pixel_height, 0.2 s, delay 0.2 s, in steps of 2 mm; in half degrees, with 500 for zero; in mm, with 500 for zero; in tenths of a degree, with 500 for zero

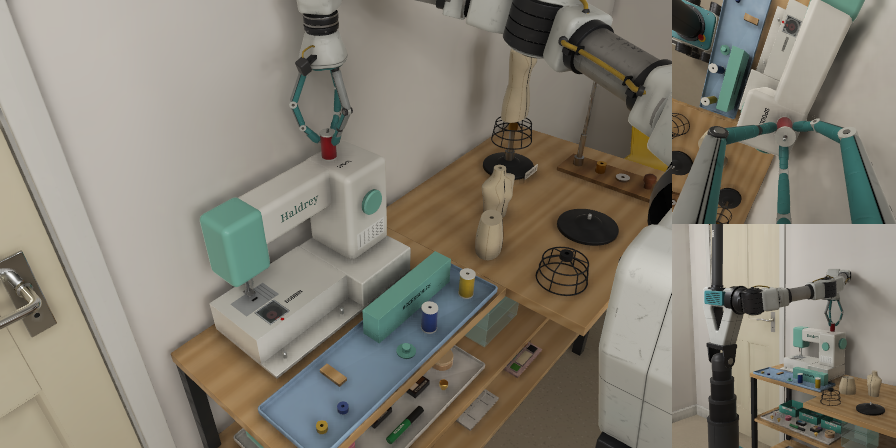R -48 534 1007, -1 100 1, -61 -2 79, 29, tips 0 -19 199, 18 11 199, -19 10 200. Base. Camera 1592, -4 59 80, 100 6 0

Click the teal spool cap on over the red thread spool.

R327135529500500500511t500494500i504502500m496503499 B500500500
